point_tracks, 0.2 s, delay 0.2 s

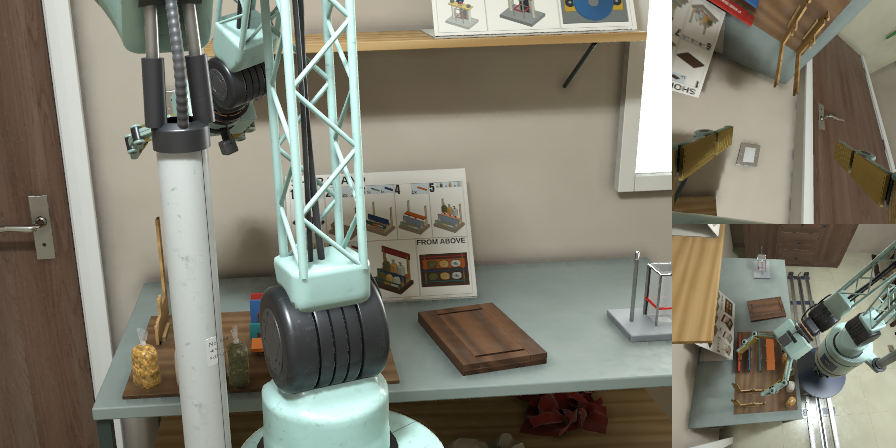R -300 -151 1597, -44 24 86, -86 16 -49, 176. Base. Camera 743, -3 -95 -31
0: (197.9, 123.1, 1.493)
1: (226.1, 139.1, 1.645)
2: (129.3, 150.6, 1.549)
base: (0.000, 0.000, 0.000)

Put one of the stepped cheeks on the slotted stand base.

0: (199.3, 139.3, 1.502)
1: (227.1, 153.7, 1.654)
2: (131.0, 166.1, 1.558)
